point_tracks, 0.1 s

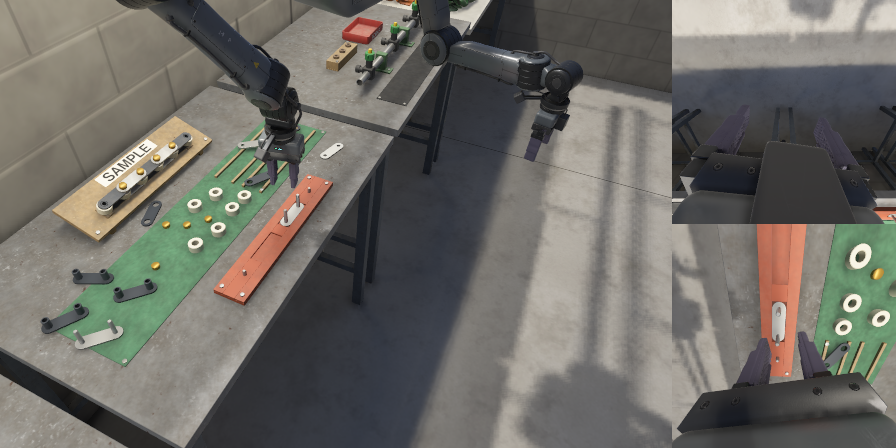R -124 -107 1154, -2 71 71, -98 -16 13, 39. L 558 -213 1334, -2 71 71, -60 56 -57, 94. Base. Camera 1726, 2 -71 -71
0: (280.2, 136.6, 1.069)
1: (295.0, 180.2, 1.150)
2: (271.2, 176.6, 1.158)
10: (550.9, 108.2, 1.249)
11: (528.7, 155.9, 1.301)
12: (543.7, 136.7, 1.366)
base: (0.000, 0.000, 0.000)

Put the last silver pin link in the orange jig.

0: (277.3, 137.8, 1.064)
1: (292.4, 181.5, 1.145)
2: (268.4, 177.8, 1.153)
